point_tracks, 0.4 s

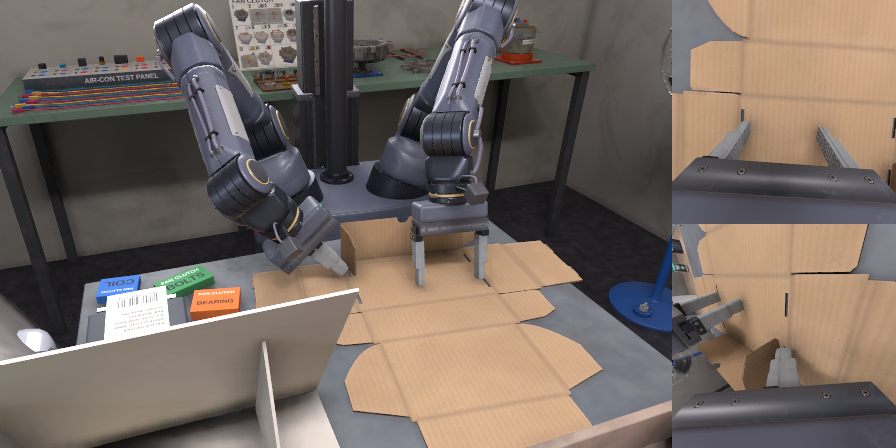R 4 69 867, 63 54 55, -69 72 9, 0. L 185 81 861, 6 98 21, -98 9 -15, 90. Base. Camera 495, -1 -88 -47
0: (287.7, 225.5, 0.801)
1: (341.9, 260.8, 0.866)
2: (333.4, 269.5, 0.868)
10: (448.1, 200.2, 0.836)
11: (416.4, 276.5, 0.853)
12: (480.9, 269.6, 0.869)
base: (0.000, 0.000, 0.000)

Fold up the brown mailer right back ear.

0: (284.9, 214.0, 0.758)
1: (338.2, 264.1, 0.818)
2: (304.0, 282.1, 0.820)
10: (447.1, 211.1, 0.846)
11: (414.7, 285.4, 0.866)
12: (478.7, 279.1, 0.881)
